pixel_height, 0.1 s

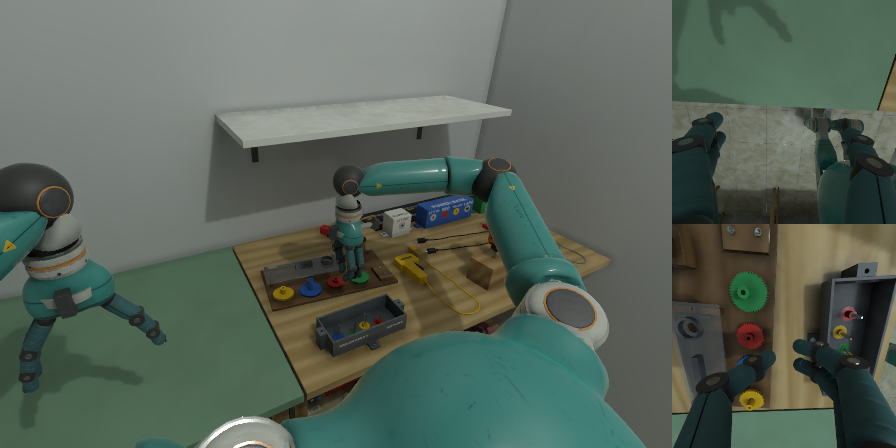R 33 520 721, 0 100 0, 46 0 -89, 18, tips 0 -18 144, 12 18 146, -12 18 146. L -318 396 347, 0 100 0, 89 0 46, 126, tips 0 75 145, 12 -74 147, -12 -74 147. Base. Camera 617, 1 48 88, 100 -2 0

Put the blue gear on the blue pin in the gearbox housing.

R329269088500500501502t500498501i500501501m500501501 L097353221 B500500500
